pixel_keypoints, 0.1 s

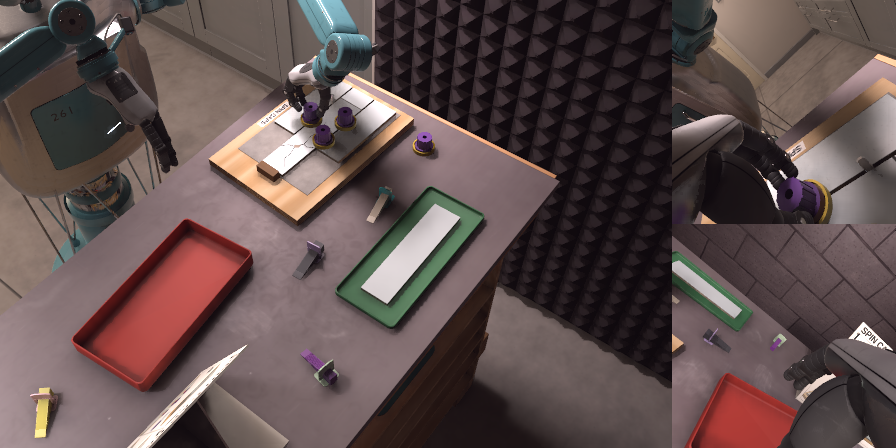R -309 -133 1236, 3 62 79, 69 56 -47, 96, tips 15 -12 123, 21 106 124, 4 106 125. L -53 -241 1541, 2 62 78, 84 42 -36, 32, tips 15 -23 124, 24 -70 125, 6 -70 126. Base. Camera 1130, -3 -62 -79

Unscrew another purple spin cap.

R296297500 L471256500484334498463316502t500500500i500500500m500500500
